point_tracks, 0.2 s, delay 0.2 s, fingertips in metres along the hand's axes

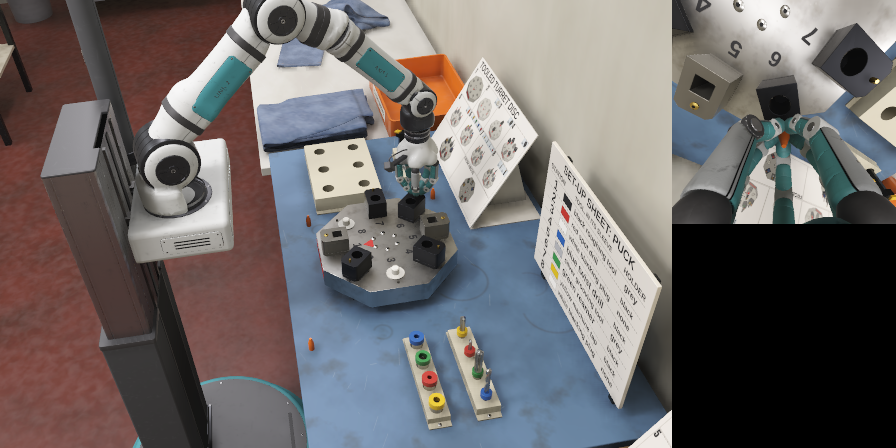R 199 -88 1721, 7 76 64, 16 -64 75, 7, tips 0 -10 146, 10 -3 147, 7 10 146, -8 10 146, -11 -4 146. Base. Camera 1192, -6 -77 -64
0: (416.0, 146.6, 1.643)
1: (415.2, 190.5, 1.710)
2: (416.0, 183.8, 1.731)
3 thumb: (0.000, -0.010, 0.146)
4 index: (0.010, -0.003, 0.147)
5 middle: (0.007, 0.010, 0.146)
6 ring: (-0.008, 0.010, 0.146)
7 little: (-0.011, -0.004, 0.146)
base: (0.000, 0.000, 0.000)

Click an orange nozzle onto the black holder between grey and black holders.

0: (416.1, 147.7, 1.646)
1: (415.4, 190.6, 1.716)
2: (416.0, 185.7, 1.731)
3 thumb: (0.000, -0.007, 0.145)
4 index: (0.004, -0.001, 0.144)
5 middle: (0.004, 0.005, 0.143)
6 ring: (-0.005, 0.005, 0.144)
7 little: (-0.006, -0.002, 0.144)
